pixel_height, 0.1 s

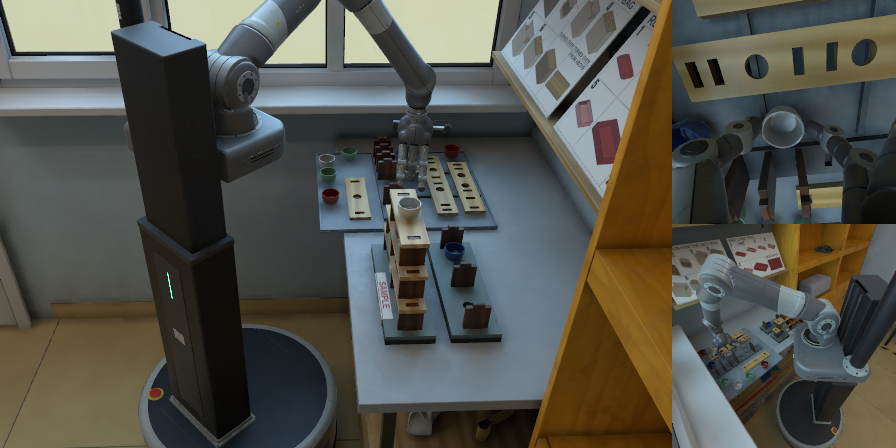R 236 971 1662, 0 100 0, -12 0 -99, 49, tips 0 -38 176, 30 124 157, 0 35 178, -30 125 157. Base. Camera 1015, 1 58 82, 100 -1 0

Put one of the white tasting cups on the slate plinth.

R410167044500500500491t500505500i500500500m500495500r500501500 B500500500
